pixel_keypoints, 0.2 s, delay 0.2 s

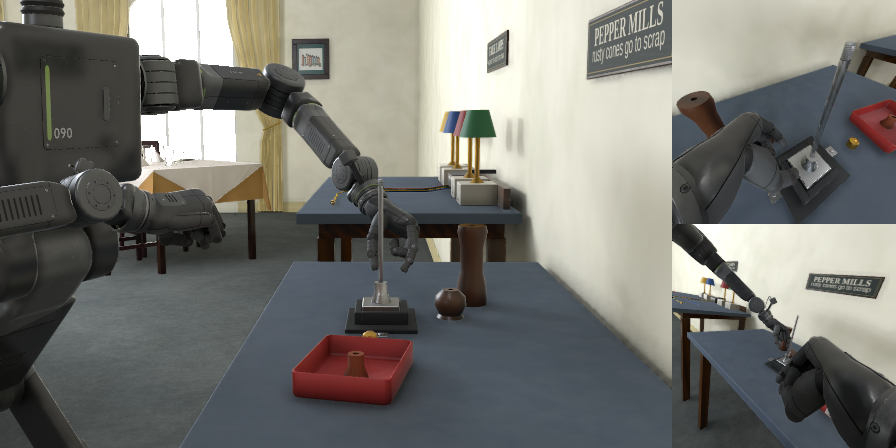R -201 30 1133, 23 65 72, 80 -55 24, 0, tips 21 44 80, 17 48 124, 6 43 75, -10 41 66, -22 39 60. L 97 71 1321, -18 89 -42, -94 -3 33, 23, tips 16 -20 124, 15 -73 125, 7 -44 73, -10 -39 64, -22 -40 56. Base. Camera 355, -1 -99 -14

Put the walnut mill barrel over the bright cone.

R338447500362533500373522500t500500500i499500500m500500500r500500500l500500500 L582421525556504529592506523t500518500i500481500m500500500r500499502l501500503 B500500500
